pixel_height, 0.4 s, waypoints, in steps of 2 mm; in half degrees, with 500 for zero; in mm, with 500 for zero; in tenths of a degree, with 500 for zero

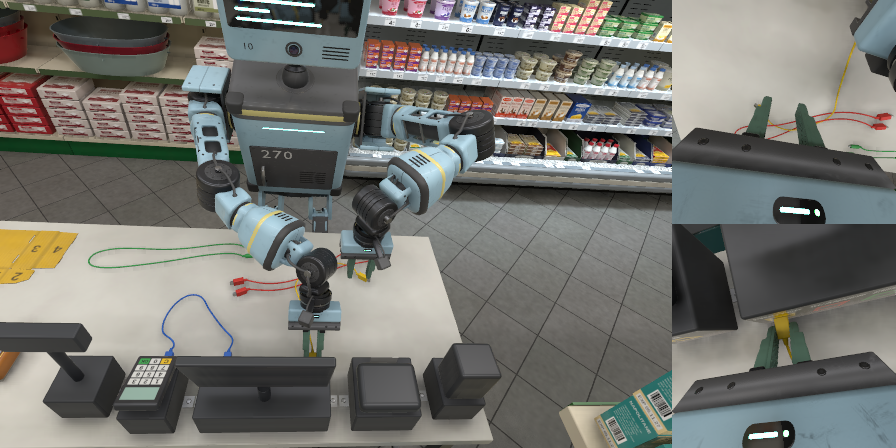R 17 758 379, 2 87 -49, -100 0 -3, 17. L 118 663 544, -1 100 0, -100 -1 -6, 34. Base. Camera 1665, 6 68 73, 100 -9 0

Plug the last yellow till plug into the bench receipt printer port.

R312353454500500500517 L358271501 B500500500
